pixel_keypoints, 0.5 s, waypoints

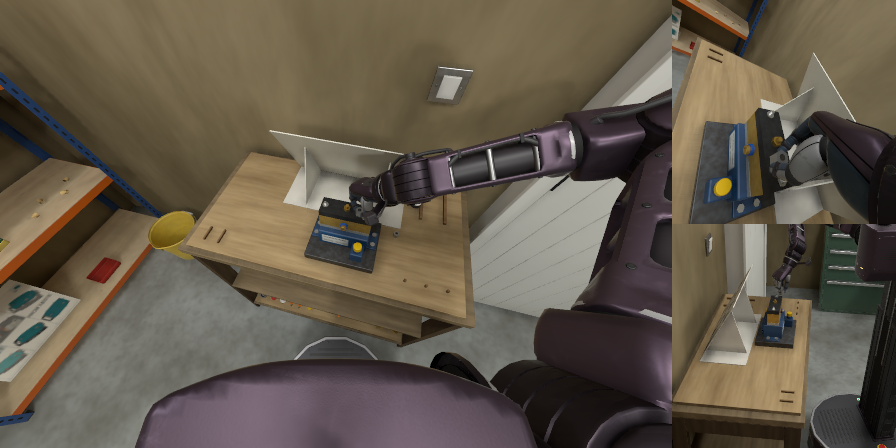R 56 -32 537, 0 54 84, -58 -68 44, 5, tips 12 27 104, 13 51 106, 6 38 53, -8 35 47, -18 35 43. Base. Head 0 57. Camera 653, 0 -54 -84

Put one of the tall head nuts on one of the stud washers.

R542415518537473517532467511t501512496i502488496m500500500r500500500l500499501 B500500500 E500500
